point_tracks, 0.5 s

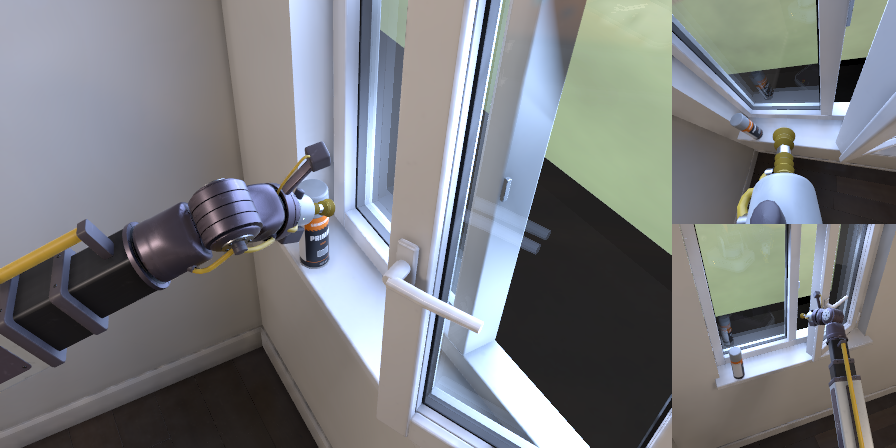R -11 -22 867, 57 -6 82, 71 53 -46, 40. Camera 1010, 0 -73 -68
0: (268.3, 211.0, 0.769)
1: (311.5, 195.4, 0.880)
2: (342.9, 218.5, 0.853)

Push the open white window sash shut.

0: (297.3, 272.8, 0.677)
1: (344.0, 213.9, 0.770)
2: (384.7, 236.6, 0.744)
